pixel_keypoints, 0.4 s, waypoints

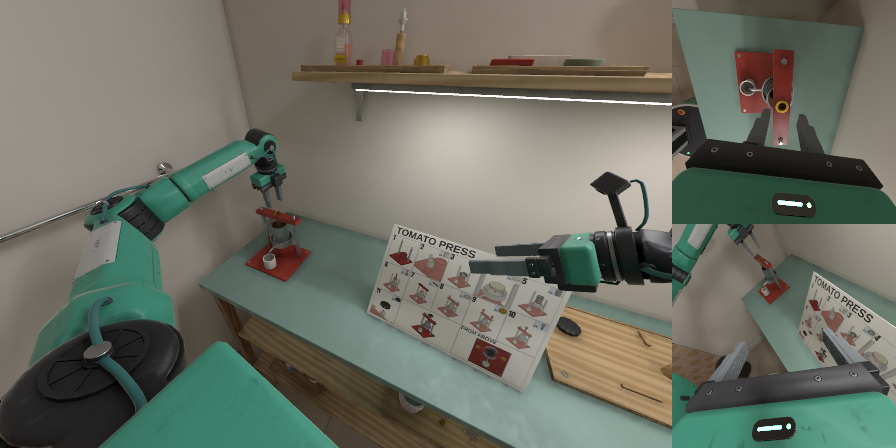R 269 58 386, -60 14 79, 78 -13 61, 110. L -219 -84 798, 0 73 68, 55 -57 61, 40. Base. Camera 658, 0 -81 -58

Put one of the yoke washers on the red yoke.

R759546501 L425417429442447456427461475 B500500500
